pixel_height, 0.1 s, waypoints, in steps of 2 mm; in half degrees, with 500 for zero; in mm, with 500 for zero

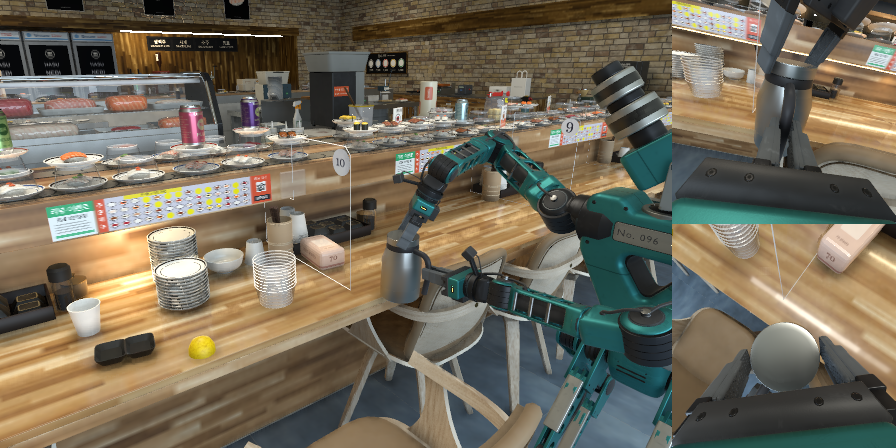R 175 429 1168, -44 89 9, 15 -2 99, 94. L 237 503 1096, -63 9 77, 77 0 63, 16. Camera 1325, 0 32 95, 100 1 0

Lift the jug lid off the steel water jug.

R402235448500500500457 L429272411500501500484
